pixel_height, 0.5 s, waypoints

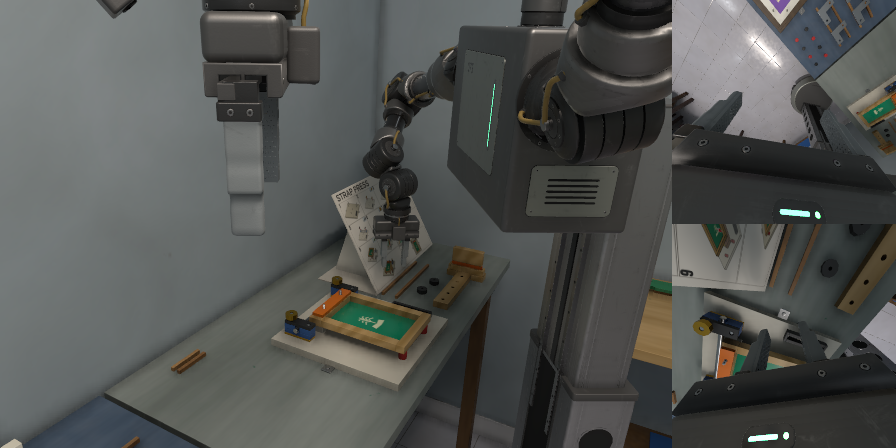R 160 580 1256, 0 100 0, 100 0 9, 40. L -55 117 378, 0 100 0, -2 0 100, 110. Base. Camera 703, 1 36 93, 100 -2 0

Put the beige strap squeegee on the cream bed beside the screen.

R437244132500432500500 L258187587500500500500 B500500500
